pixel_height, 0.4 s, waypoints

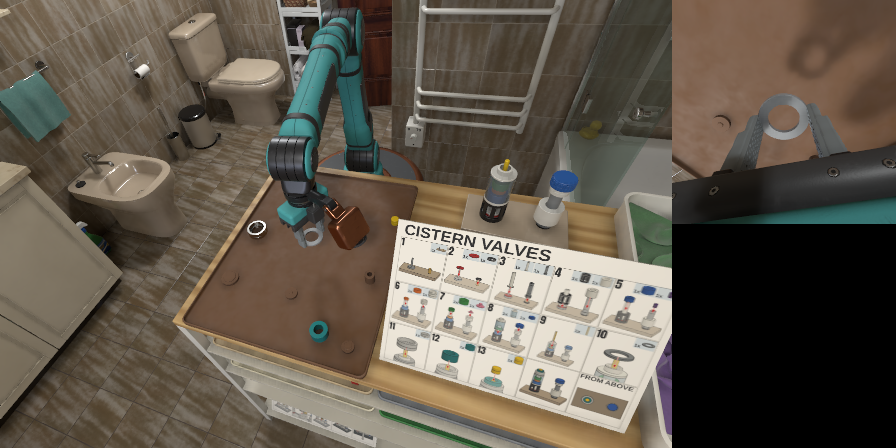R -129 643 548, 0 100 0, 67 0 74, 49. Base. Camera 737, -8 74 66, 99 11 0

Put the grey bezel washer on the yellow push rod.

R364189166500500500490 B500500500
